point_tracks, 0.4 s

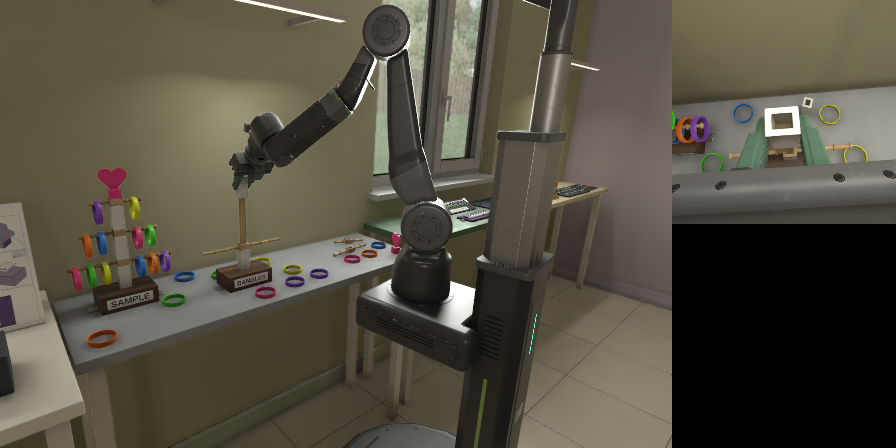R -274 -115 1177, -47 53 71, 77 -15 63, 28. Base. Camera 522, 3 -96 -27
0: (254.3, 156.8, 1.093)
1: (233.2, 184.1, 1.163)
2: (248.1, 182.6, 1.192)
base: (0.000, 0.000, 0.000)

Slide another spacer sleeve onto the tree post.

0: (254.9, 184.5, 1.114)
1: (238.3, 209.1, 1.192)
2: (244.5, 208.2, 1.205)
